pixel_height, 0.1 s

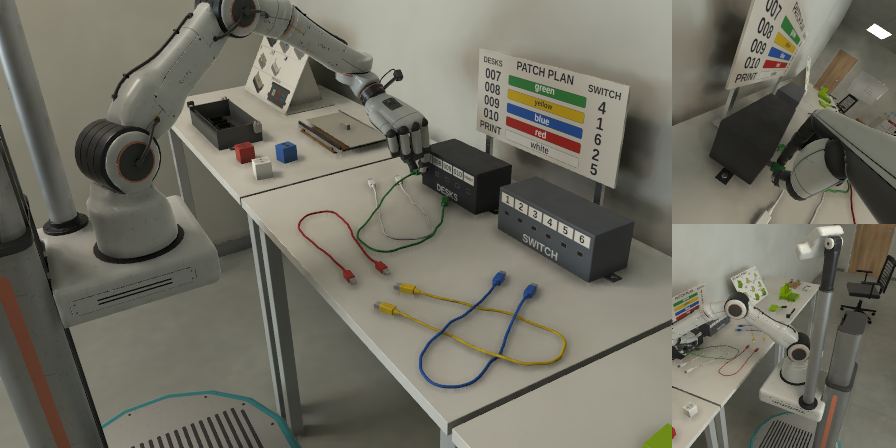R 158 600 1410, 20 97 -11, 52 -21 -83, 1, tips 21 50 177, 23 80 178, 10 64 89, -14 61 79, -31 59 72. Base. Camera 663, -3 47 88, 100 7 0

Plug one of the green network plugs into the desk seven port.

R418166063514500507499t508529489i505472488m500500500r500500500l501500501 B500500500
